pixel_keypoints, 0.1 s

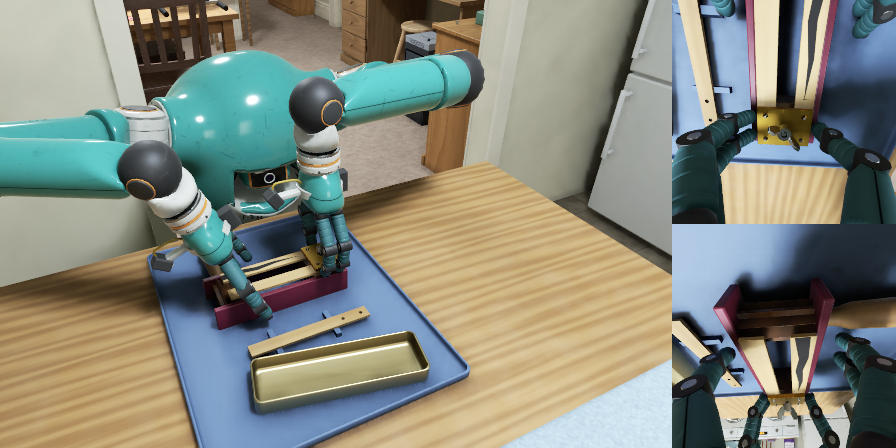R -127 88 756, 39 64 65, -42 -51 75, 111, tips 0 -64 146, 12 64 147, -12 64 147. L -22 43 783, 1 83 55, -44 -49 75, 60, tips 0 39 146, 12 -38 146, -12 -38 146. Base. Camera 531, -1 -83 -56

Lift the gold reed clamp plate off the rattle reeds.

R365502490423617498400547485t500507500i500491500m500493499 L482438499475522497495561502t500495500i500505500m500500500
